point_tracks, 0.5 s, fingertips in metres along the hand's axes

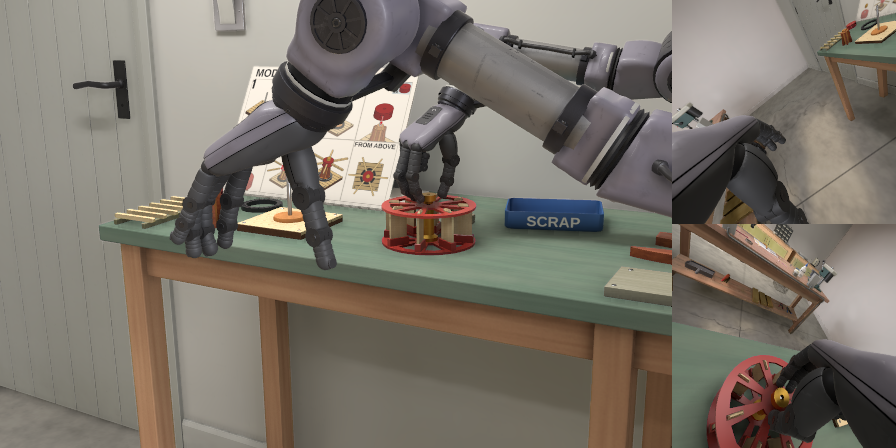R 150 -51 1311, 4 96 28, -91 15 -40, 31, tips 15 24 124, 22 69 125, 5 70 125, -11 40 66, -27 37 59. L -59 20 723, 3 97 25, 85 11 -52, 96, tips 15 12 123, 26 -106 124, 5 -106 125, -16 -106 122, -40 -102 103. Base. Camera 1190, -3 -97 -25
0: (428.4, 116.4, 1.278)
1: (442.3, 188.9, 1.321)
2: (415.1, 193.1, 1.301)
3 thumb: (0.015, 0.024, 0.124)
4 index: (0.022, 0.069, 0.125)
5 middle: (0.005, 0.070, 0.125)
6 ring: (-0.011, 0.040, 0.066)
7 little: (-0.027, 0.037, 0.059)
10: (261.1, 110.1, 0.693)
11: (323.0, 254.8, 0.693)
12: (216.8, 238.2, 0.753)
13 thumb: (0.015, 0.012, 0.123)
14 index: (0.026, -0.106, 0.124)
15 middle: (0.005, -0.106, 0.125)
16 ring: (-0.016, -0.106, 0.122)
17 little: (-0.040, -0.102, 0.103)
base: (0.000, 0.000, 0.000)

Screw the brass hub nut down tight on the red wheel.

0: (428.5, 115.5, 1.280)
1: (427.8, 187.0, 1.335)
2: (428.5, 193.9, 1.288)
3 thumb: (0.015, 0.025, 0.124)
4 index: (0.022, 0.068, 0.125)
5 middle: (0.005, 0.069, 0.125)
7 little: (-0.027, 0.038, 0.059)
10: (260.7, 109.9, 0.692)
11: (322.6, 254.7, 0.693)
12: (216.4, 238.1, 0.752)
